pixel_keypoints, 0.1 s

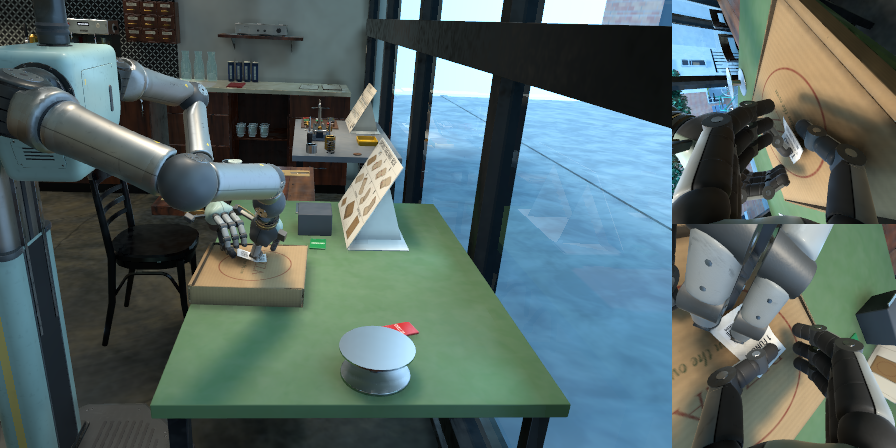R -198 65 1438, -18 50 85, 43 -73 53, 16, tips 0 -16 144, 23 18 147, 0 18 147, -23 18 147. L -271 62 1409, 45 77 -46, -32 62 72, 25, tips 0 23 144, 23 -20 146, 0 -20 147, -23 -20 147. Base. Camera 1459, 4 -93 -36

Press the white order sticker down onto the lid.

R429504501422548498431527504t500486504i500500500m500501500r500501500 L378482499392540497394527501t500500500i500500500m500500500r500500499 B500500500
